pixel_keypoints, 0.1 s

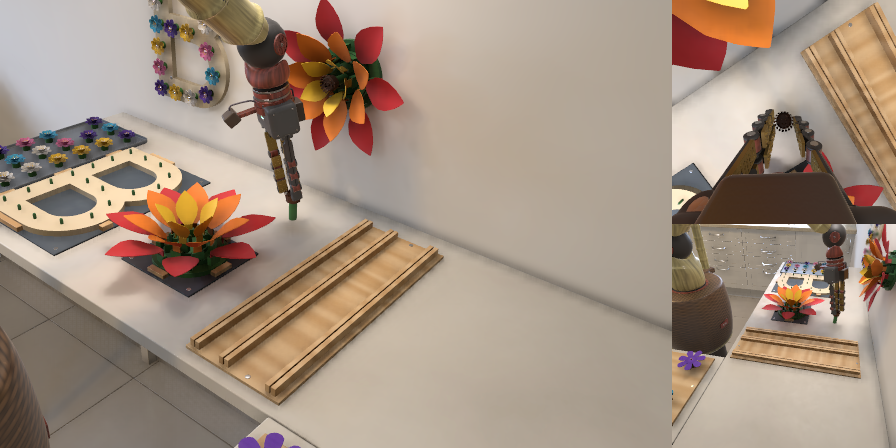R -84 -73 1218, 14 81 58, 40 49 -78, 30. Base. Camera 647, 6 -86 -51

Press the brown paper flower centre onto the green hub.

R443350497451428495459443499 B500500500
